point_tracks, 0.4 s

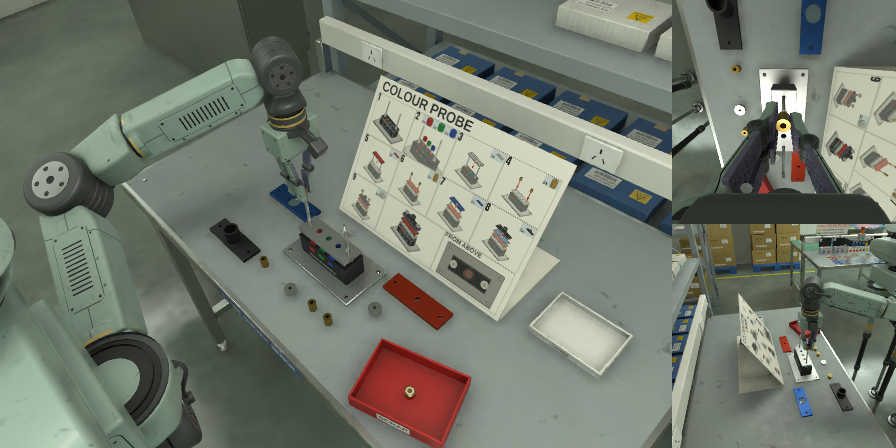R -62 -70 975, 11 69 72, 75 -54 39, 13. Base. Camera 820, -11 -69 -72
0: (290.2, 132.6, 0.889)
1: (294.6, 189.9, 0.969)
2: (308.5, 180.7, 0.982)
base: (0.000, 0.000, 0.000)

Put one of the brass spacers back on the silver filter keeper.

0: (291.1, 136.2, 0.895)
1: (296.1, 192.4, 0.975)
2: (308.5, 184.2, 0.987)
